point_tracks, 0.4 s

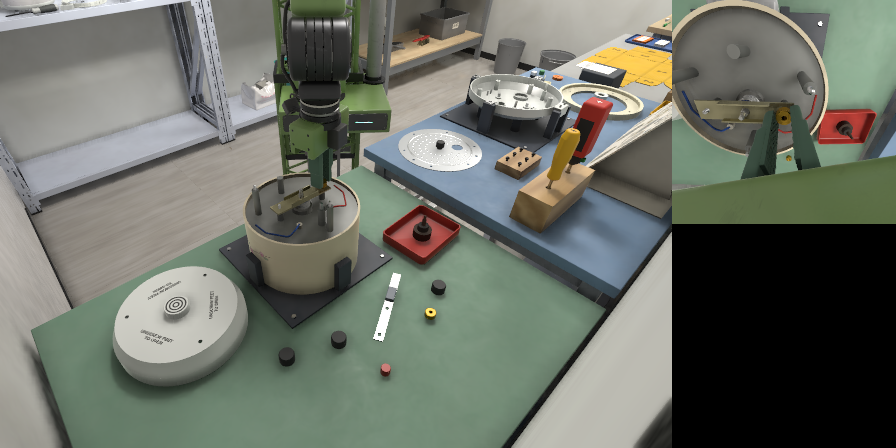R -27 -75 748, -1 76 65, 53 -55 64, 18. Base. Camera 585, 0 -75 -66
0: (319.3, 124.3, 0.669)
1: (314.7, 188.1, 0.735)
2: (325.9, 178.4, 0.760)
base: (0.000, 0.000, 0.000)

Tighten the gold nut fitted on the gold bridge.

0: (319.3, 124.3, 0.669)
1: (312.3, 190.0, 0.730)
2: (328.1, 176.5, 0.764)
